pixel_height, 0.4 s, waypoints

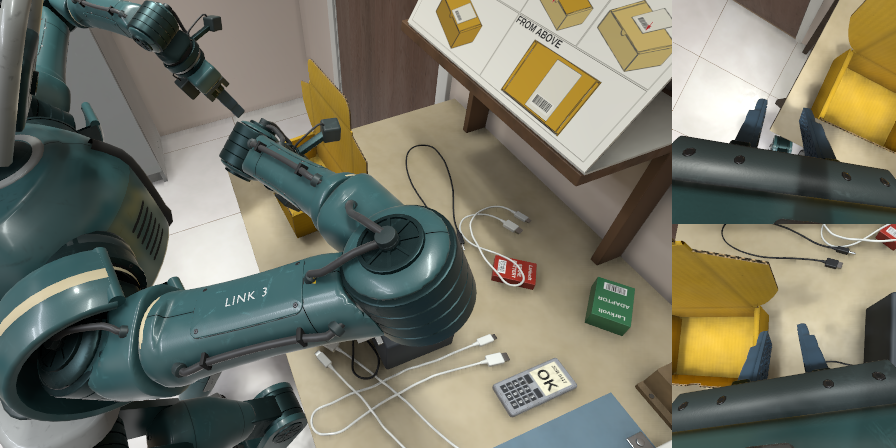R -35 507 497, 48 81 35, 60 -1 -80, 32. L -250 484 754, 34 91 26, 60 0 -80, 40. Base. Camera 624, -6 75 66, 100 8 0

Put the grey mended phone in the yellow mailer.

R343201115 L231104139
